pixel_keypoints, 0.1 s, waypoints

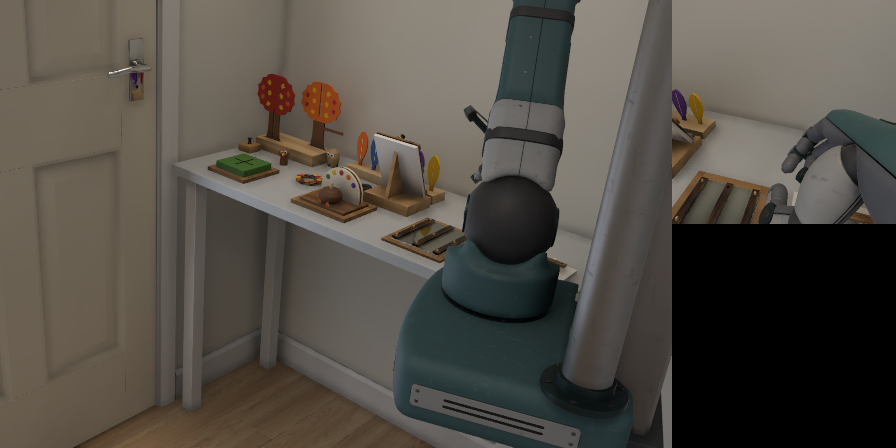R 299 -88 1609, -44 58 69, 74 -20 64, 7, tips 18 31 106, 18 63 108, 6 43 74. Base. Camera 681, 9 -92 -39

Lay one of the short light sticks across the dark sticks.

R680377500640437499650433502t500500500i500500500m500500500 B433497550
